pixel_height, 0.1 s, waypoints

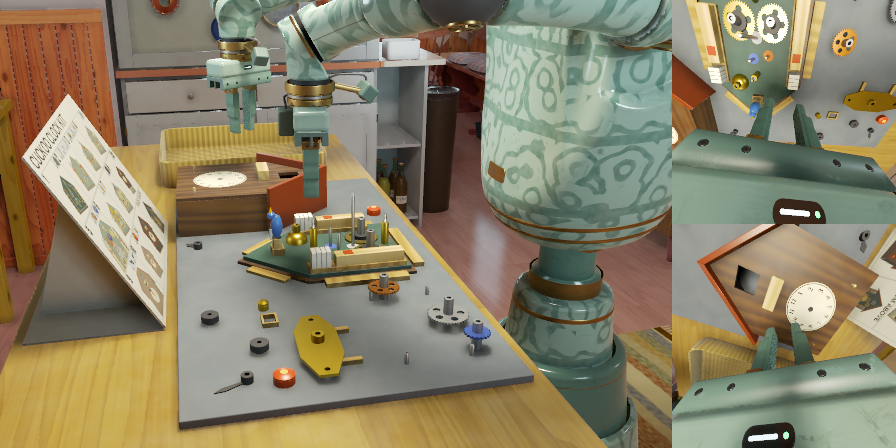R -173 300 1268, 0 100 0, -69 0 -73, 21. L -38 322 982, -1 100 0, 7 1 -100, 28. Base. Camera 475, 0 36 93, 100 1 0

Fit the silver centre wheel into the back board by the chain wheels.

R241124175500499500500 L367206143499527500500 B500500500
